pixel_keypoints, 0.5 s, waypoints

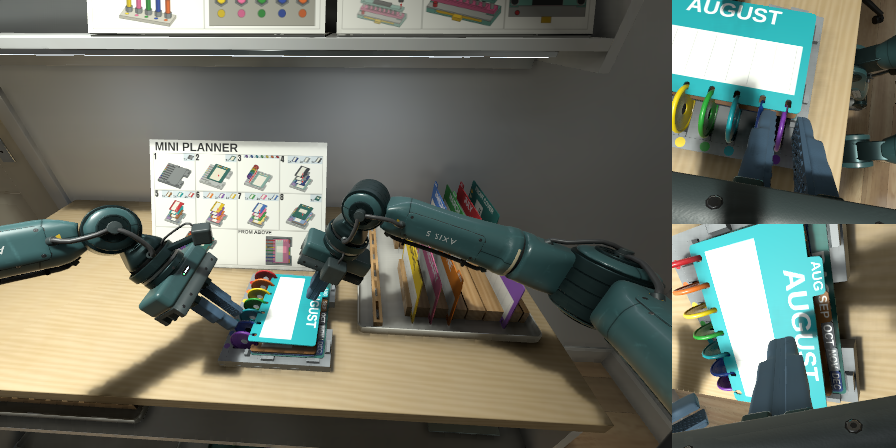R -41 125 529, -41 74 54, 91 37 20, 0. L -171 149 468, 59 67 44, -6 58 -81, 15. Base. Head -6 35. Camera 491, 0 -82 -57

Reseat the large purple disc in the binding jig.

R504532500471597499483603501 L337579505394658504401630504 B500500500 E501500
